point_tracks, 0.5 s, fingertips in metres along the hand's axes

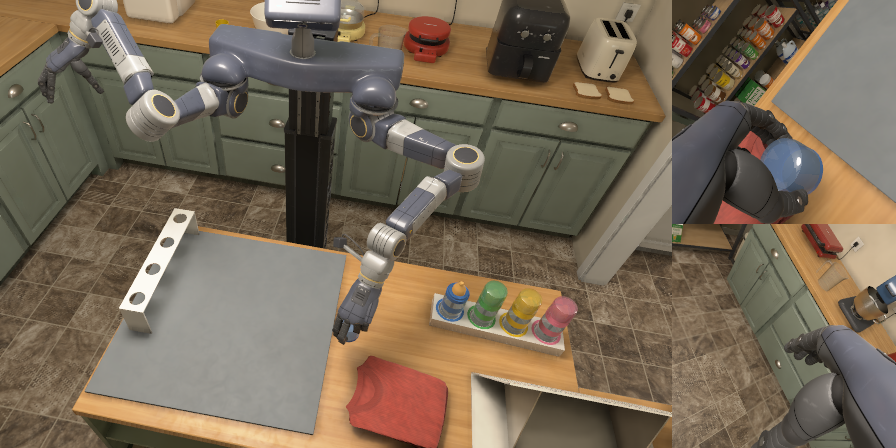R -669 -334 1218, -6 68 73, -90 27 -33, 96, tips 15 -12 123, 21 106 124, 4 106 125, -13 107 122, -28 104 102. L 30 244 1136, -6 69 72, 50 -61 62, 48, tips 15 -15 124, 24 -78 126, 7 -78 125, -9 -41 58, -21 -40 52. Base. Camera 1113, 7 -68 -73
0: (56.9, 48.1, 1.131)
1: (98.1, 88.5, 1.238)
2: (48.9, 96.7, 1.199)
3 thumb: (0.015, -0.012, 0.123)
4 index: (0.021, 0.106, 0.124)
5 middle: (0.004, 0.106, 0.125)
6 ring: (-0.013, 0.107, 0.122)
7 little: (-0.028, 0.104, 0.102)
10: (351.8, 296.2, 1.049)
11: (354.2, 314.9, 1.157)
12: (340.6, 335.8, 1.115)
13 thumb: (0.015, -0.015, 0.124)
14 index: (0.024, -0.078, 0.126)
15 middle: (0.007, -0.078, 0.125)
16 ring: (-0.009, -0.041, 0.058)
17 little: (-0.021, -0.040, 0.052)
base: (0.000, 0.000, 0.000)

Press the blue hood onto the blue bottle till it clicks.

0: (57.0, 47.8, 1.130)
1: (98.2, 88.3, 1.237)
2: (49.0, 96.4, 1.199)
10: (412.5, 268.4, 1.056)
11: (407.9, 291.3, 1.159)
12: (398.9, 306.8, 1.127)
13 thumb: (0.017, -0.034, 0.121)
14 index: (0.023, -0.068, 0.124)
15 middle: (0.006, -0.068, 0.123)
16 ring: (-0.010, -0.042, 0.057)
17 little: (-0.021, -0.041, 0.051)
